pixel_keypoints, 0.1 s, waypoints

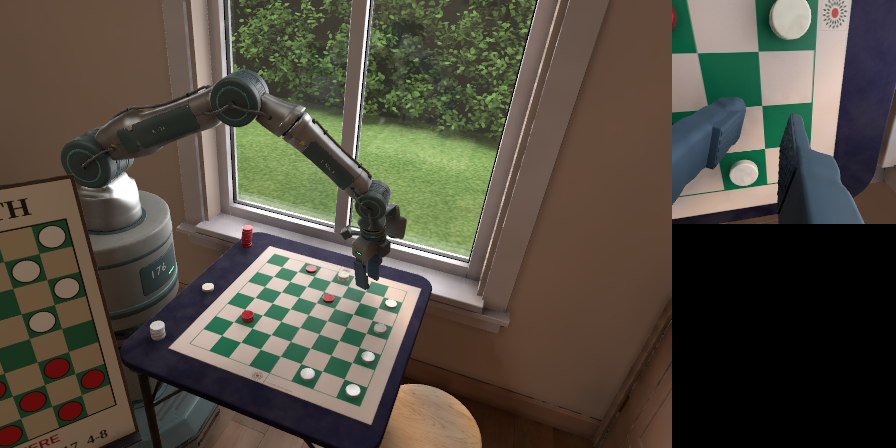R 97 139 1221, 4 79 61, 63 -50 60, 33. Base. Camera 1484, 7 -86 -50

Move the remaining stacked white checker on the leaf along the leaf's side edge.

R514513525510570527521553526 B500499500
